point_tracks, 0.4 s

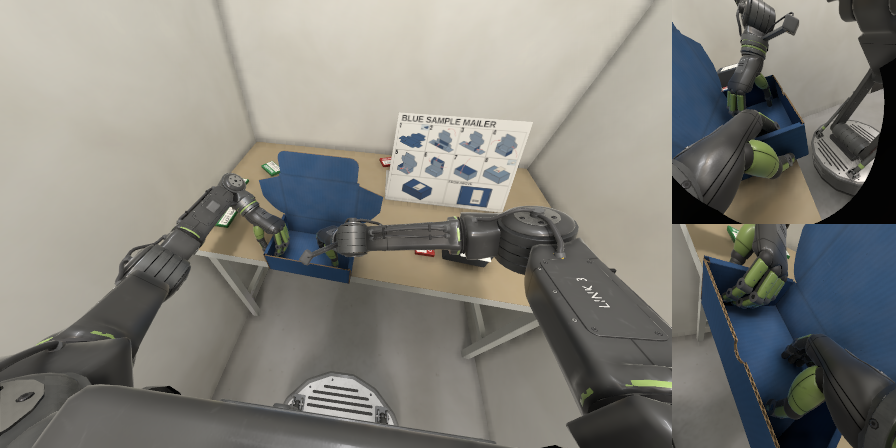R -23 94 674, 0 65 76, -44 -68 59, 69, tips 14 6 124, 21 89 125, 4 89 125, -12 90 122, -28 92 108. L -187 87 664, 7 93 36, -96 -3 26, 6, tips 17 -38 124, 21 -59 125, 4 -59 124, -13 -58 121, -28 -63 109. Base. Head 7 49. Camera 585, 0 -66 -75
0: (326.4, 228.9, 0.583)
1: (333.8, 265.9, 0.648)
2: (321.5, 243.4, 0.700)
3: (0.014, 0.006, 0.124)
4: (0.021, 0.089, 0.125)
5: (0.004, 0.089, 0.125)
6: (-0.012, 0.090, 0.122)
7: (-0.028, 0.092, 0.108)
10: (264.6, 214.1, 0.621)
11: (268.2, 252.1, 0.667)
12: (275.9, 252.6, 0.661)
13: (0.017, -0.038, 0.124)
14: (0.021, -0.059, 0.125)
15: (0.004, -0.059, 0.124)
16: (-0.013, -0.058, 0.121)
17: (-0.028, -0.063, 0.109)
base: (0.000, 0.000, 0.000)
head: (0.117, 0.850)

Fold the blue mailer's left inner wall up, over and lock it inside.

0: (326.4, 228.8, 0.586)
1: (334.3, 266.7, 0.648)
2: (321.0, 242.4, 0.704)
3: (0.015, 0.001, 0.124)
4: (0.021, 0.092, 0.125)
5: (0.004, 0.092, 0.125)
6: (-0.012, 0.093, 0.122)
7: (-0.028, 0.094, 0.107)
10: (266.8, 216.7, 0.639)
11: (264.8, 255.1, 0.677)
12: (279.9, 255.8, 0.666)
13: (0.016, -0.018, 0.124)
14: (0.021, -0.076, 0.126)
15: (0.004, -0.074, 0.125)
16: (-0.013, -0.070, 0.121)
17: (-0.027, -0.075, 0.110)
